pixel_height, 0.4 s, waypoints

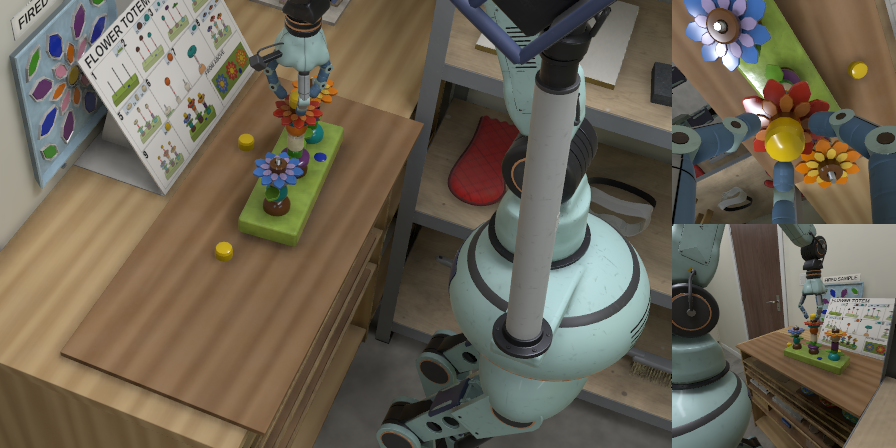R 24 1147 1320, 1 100 0, -14 0 99, 44, tips 0 -29 146, 26 15 146, -26 15 146. Base. Camera 1378, 6 74 67, 100 -8 0

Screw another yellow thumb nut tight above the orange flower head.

R293082273500493500499t500500500i499500500m499500500
